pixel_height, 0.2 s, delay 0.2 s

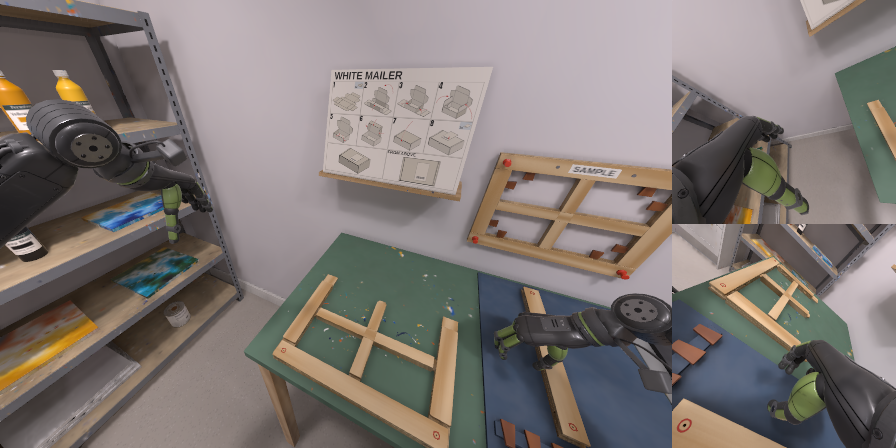R 416 528 261, 0 100 0, -89 0 45, 48, tips 15 15 125, 24 79 125, 7 78 125, -10 40 66, -21 39 59. L -308 253 406, 0 100 1, -5 1 -100, 96, tips 15 12 123, 21 -106 124, 4 -106 125, -13 -107 122, -28 -104 102. Base. Camera 590, 0 54 84, 100 0 0

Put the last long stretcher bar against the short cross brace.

R552349061500500499499t500500500m500500500r500500500l500500500 L191220338
